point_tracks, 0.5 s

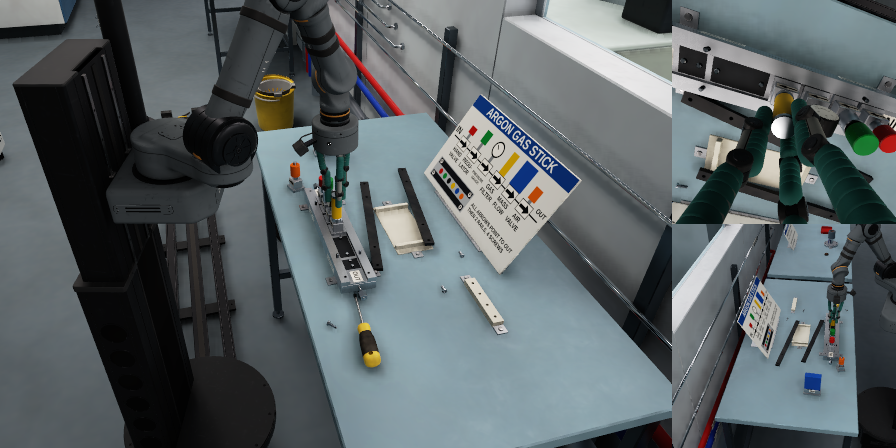R 1 -62 1309, 2 80 60, -96 -14 22, 23. Base. Camera 846, 0 -81 -59
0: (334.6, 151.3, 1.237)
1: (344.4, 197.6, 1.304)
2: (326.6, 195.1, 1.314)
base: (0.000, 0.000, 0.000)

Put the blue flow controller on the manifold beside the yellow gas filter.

0: (335.0, 151.3, 1.237)
1: (347.8, 198.0, 1.303)
2: (324.1, 194.7, 1.315)
